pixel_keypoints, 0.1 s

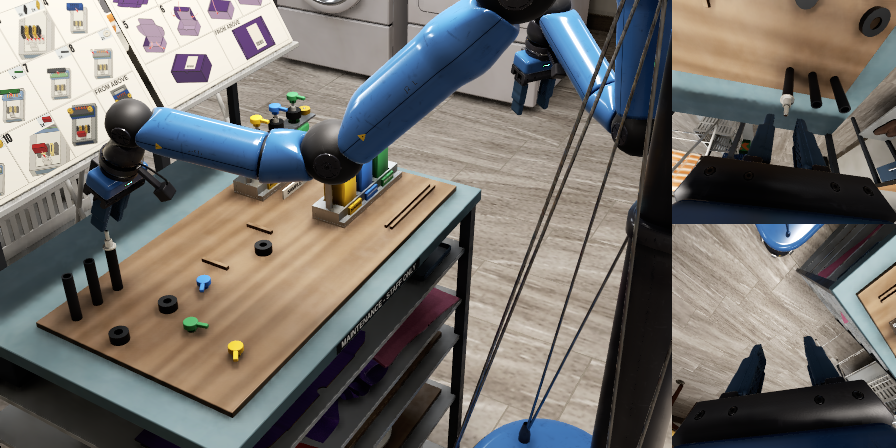R 409 -253 1819, -3 75 66, -92 24 -32, 53. L -393 -12 1483, -34 64 69, -54 47 -70, 28. Base. Camera 941, -3 -84 -54

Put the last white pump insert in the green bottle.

R702245500 L283423503262502502282484503 B500500500
